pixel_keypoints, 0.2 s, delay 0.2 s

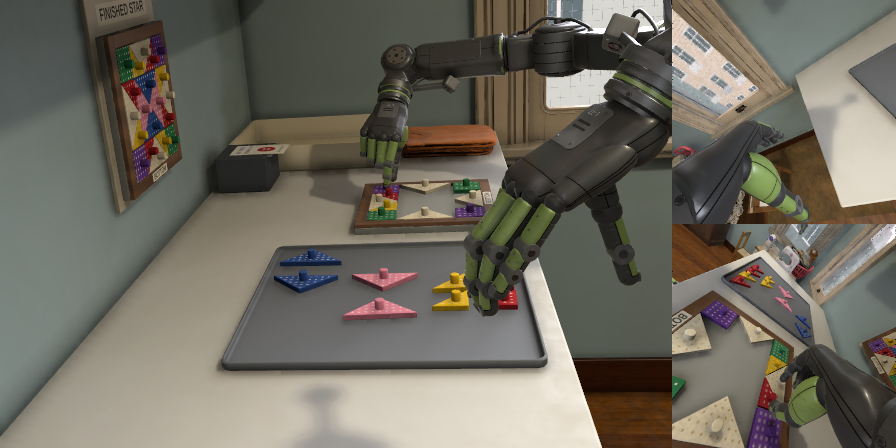R 99 -87 1445, -4 96 27, -28 25 -93, 18, tips 15 22 125, 15 67 126, 6 43 73, -10 40 66, -21 39 59. L 167 42 600, 8 94 33, 99 -11 8, 96, tips 15 12 123, 21 -106 124, 4 -106 125, -13 -107 122, -28 -104 102. Base. Camera 1223, -8 -94 -33

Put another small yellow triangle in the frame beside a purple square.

R576333440576433441570439444t500504500i500500500m500500500r500500500l501500500 L718352500788568500642594500 B500500500
